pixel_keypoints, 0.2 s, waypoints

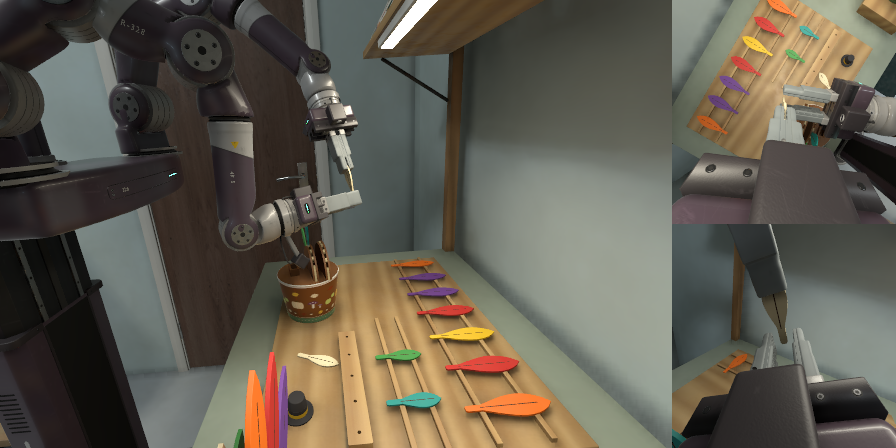R 30 -48 640, 90 -26 36, 33 -14 -93, 24. L 18 -118 648, 30 94 -15, -90 23 -36, 2. Base. Camera 413, -6 -95 -30

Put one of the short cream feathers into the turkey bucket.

R458485499510466500518460500 L491334499505414502512411498 B500500500
